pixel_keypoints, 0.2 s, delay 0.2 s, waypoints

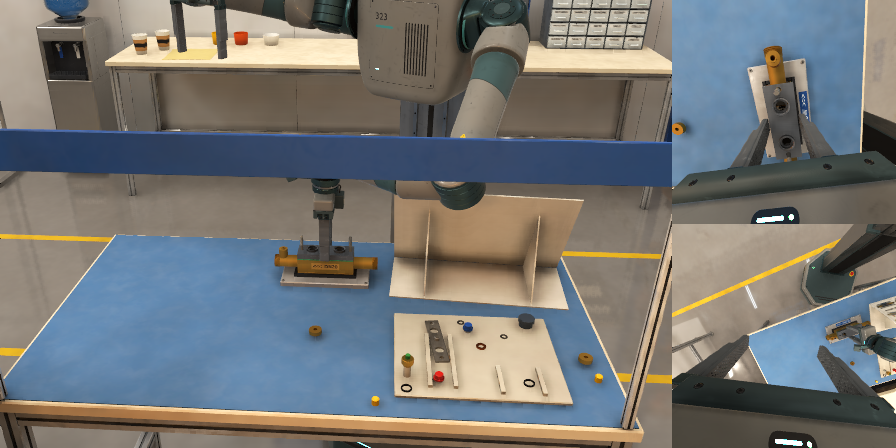R -339 -439 1689, 0 89 45, 83 25 -49, 128. L -25 65 1677, 0 89 45, 8 -45 89, 55. Base. Camera 889, 0 -89 -45

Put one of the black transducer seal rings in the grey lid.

R361166500345235500388245500 L489473500490524502488549498 B500501499
